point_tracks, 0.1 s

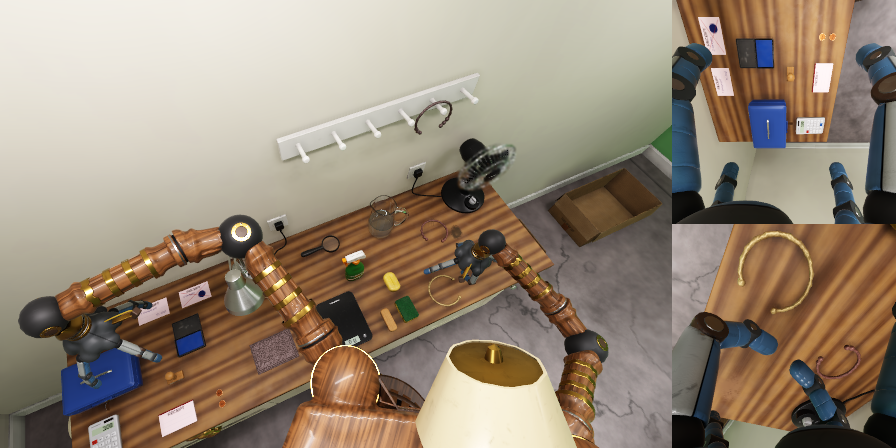R 498 171 1381, -3 40 92, -17 -90 39, 27, tips 0 -23 163, 146 0 157, 0 23 162, -146 0 157. L -584 324 947, 1 48 88, 93 31 -18, 195, tips 0 110 179, 110 0 179, 0 -110 179, -110 0 179. Camera 2357, -1 -48 -88
0: (471.4, 256.5, 1.271)
1: (461.7, 271.6, 1.372)
2: (458.0, 260.3, 1.390)
3: (0.000, -0.023, 0.163)
4: (0.146, 0.000, 0.157)
5: (0.000, 0.023, 0.162)
6: (-0.146, 0.000, 0.157)
10: (94.4, 332.4, 0.842)
11: (154.5, 356.6, 0.928)
12: (90.0, 327.0, 0.967)
13: (0.000, 0.110, 0.179)
14: (0.110, 0.000, 0.179)
15: (0.000, -0.110, 0.179)
16: (-0.110, 0.000, 0.179)

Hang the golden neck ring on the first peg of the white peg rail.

0: (469.0, 261.3, 1.303)
1: (460.9, 277.8, 1.397)
2: (457.6, 266.9, 1.420)
10: (94.5, 332.5, 0.843)
11: (154.5, 356.6, 0.928)
12: (90.1, 327.0, 0.968)
